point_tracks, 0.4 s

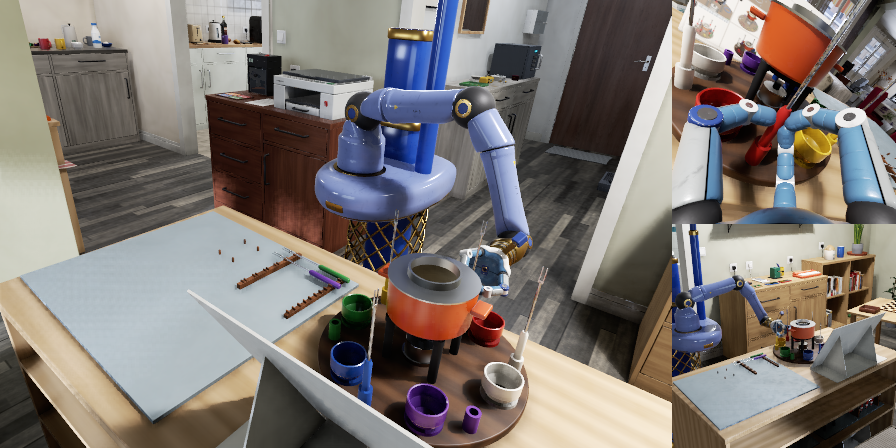R 243 119 807, -66 30 -69, -75 -32 58, 6, tips 0 -17 132, 7 5 130, -5 5 131. Base. Camera 531, 6 -90 -44
0: (490.0, 262.9, 0.890)
1: (470.1, 288.7, 0.800)
2: (457.6, 283.2, 0.815)
3: (0.000, -0.017, 0.132)
4: (0.007, 0.005, 0.130)
5: (-0.005, 0.005, 0.131)
base: (0.000, 0.000, 0.000)

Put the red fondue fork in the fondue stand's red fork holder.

0: (490.0, 262.9, 0.890)
1: (475.8, 291.1, 0.793)
2: (452.3, 280.8, 0.821)
3: (0.000, -0.021, 0.132)
4: (0.020, 0.012, 0.133)
5: (-0.021, 0.011, 0.133)
